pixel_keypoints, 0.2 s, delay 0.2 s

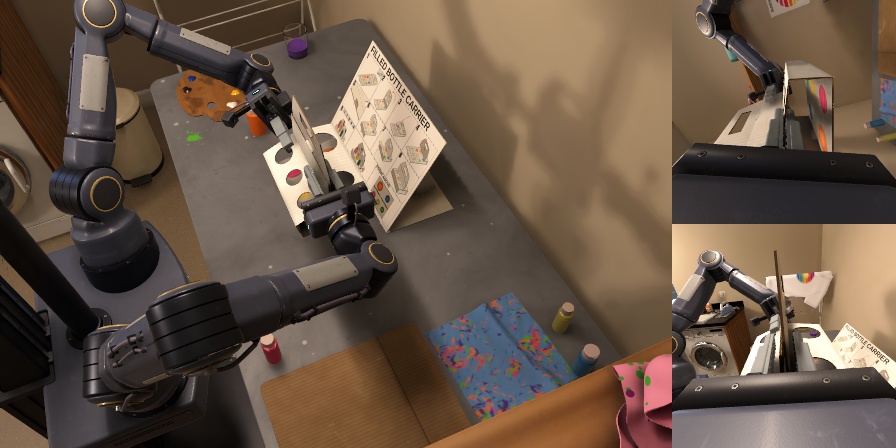R -32 -93 1040, -37 -73 58, 93 -34 17, 22. L -90 -151 1128, 37 73 -58, 42 42 80, 1. Base. Camera 1250, -8 -60 -80

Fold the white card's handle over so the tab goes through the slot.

R507493499476422501486416498 L433321500453383498450376502
